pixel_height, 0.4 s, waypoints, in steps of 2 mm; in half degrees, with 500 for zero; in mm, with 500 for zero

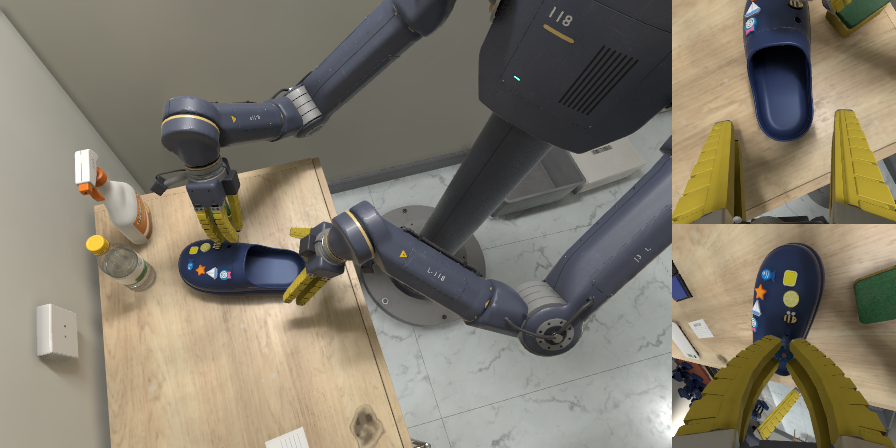R -178 773 318, 13 90 -41, 7 40 91, 9. L -46 820 267, -49 87 3, 6 0 100, 110. Camera 1695, 4 91 41, 100 -5 0

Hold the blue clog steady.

R227231461500500500499 L293266436500500500500
